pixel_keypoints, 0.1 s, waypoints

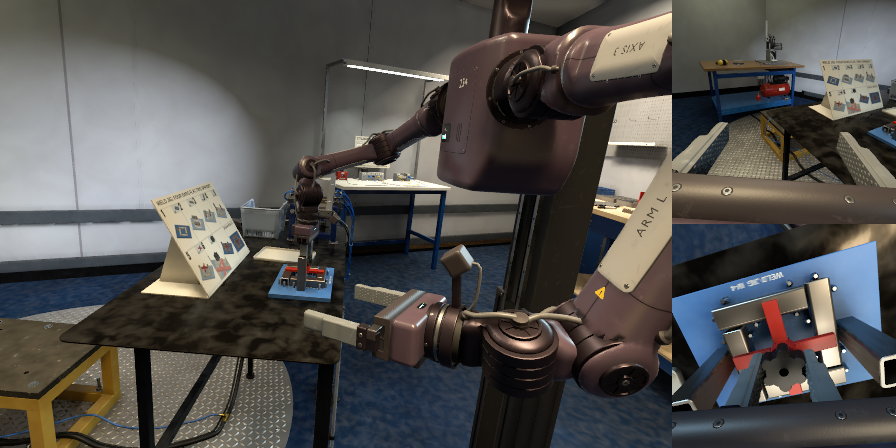R -94 114 1162, -7 97 23, -21 22 -95, 39. L 7 105 485, -84 -11 52, 53 -12 84, 110. Base. Camera 462, 7 -97 -23

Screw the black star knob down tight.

R471497500470552484467554516 L594655500528600500475644500 B500500500
